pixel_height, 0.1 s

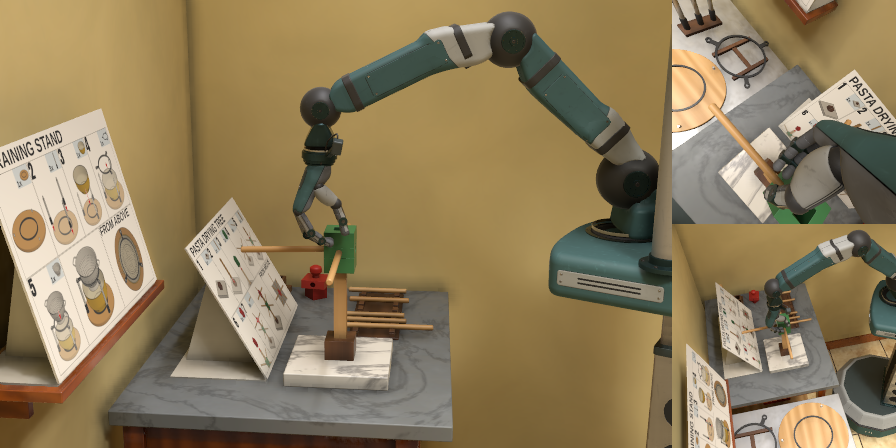R -2 461 1661, 57 82 0, -82 57 -1, 19, tips 15 30 125, 22 64 126, 4 64 126. Base. Camera 754, 0 26 97, 100 0 0

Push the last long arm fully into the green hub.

R351231301501471499499t500500500i500501500m500500500 B500500500
